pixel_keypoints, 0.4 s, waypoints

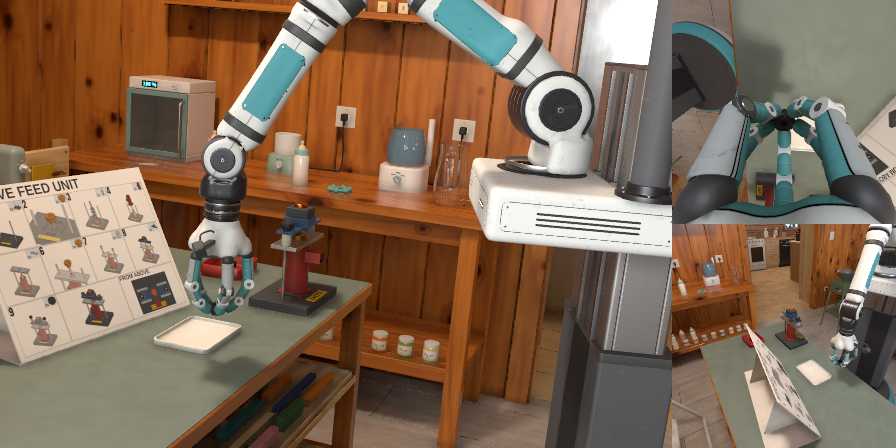R -201 135 1449, -8 97 22, -40 -23 89, 22, tips 0 -19 145, 19 -6 146, 11 15 145, -11 16 145, -18 -6 146. Camera 565, 8 -97 -22

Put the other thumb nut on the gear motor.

R417427568418526574408521560t500513493i480507487m489485489r510483489l519508488
